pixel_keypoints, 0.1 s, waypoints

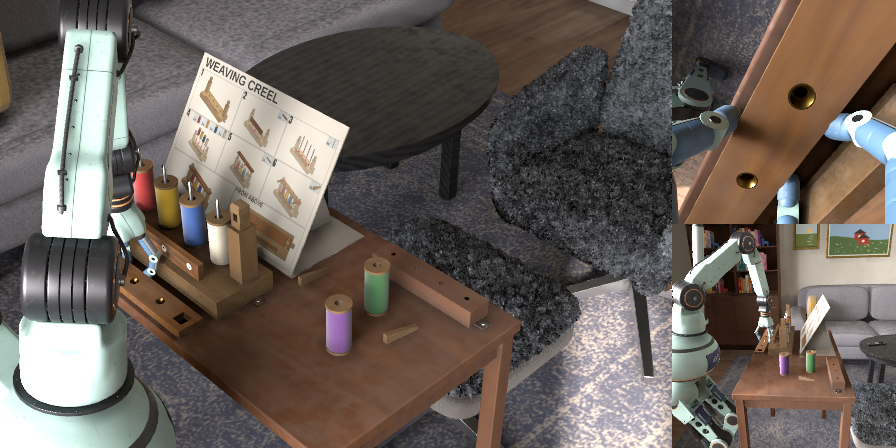R -390 86 1979, 0 82 58, 72 -40 56, 63, tips 0 -42 146, 30 22 145, -31 23 145. Base. Camera 1229, 0 -82 -58

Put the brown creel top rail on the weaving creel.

R282486497275575500306552495t500517497i496485497m503485499 B500500500
